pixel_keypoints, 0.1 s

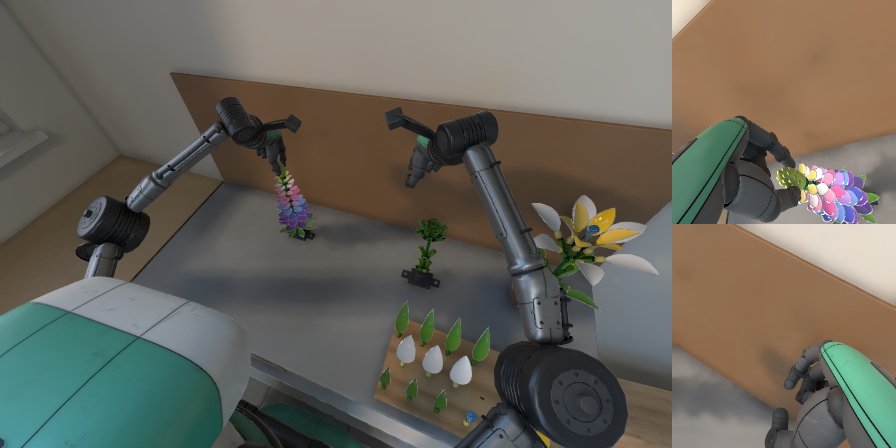R 157 -102 643, -21 56 80, 26 -76 59, 11, tips 17 28 106, 17 66 108, 6 43 74, -10 40 66, -21 39 59. L -146 -147 772, 10 65 75, -5 76 -65, 7, tips 15 -31 125, 22 -62 126, 7 -44 69, -10 -41 62, -22 -40 56. Base. Camera 761, -10 -64 -76

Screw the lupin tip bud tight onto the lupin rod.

R598360501571436498573419504t500500500m500500500r500500500l500500500 L430351502442417505444410498t497480496i500519494m500500499r500500500l500500500 B500500500
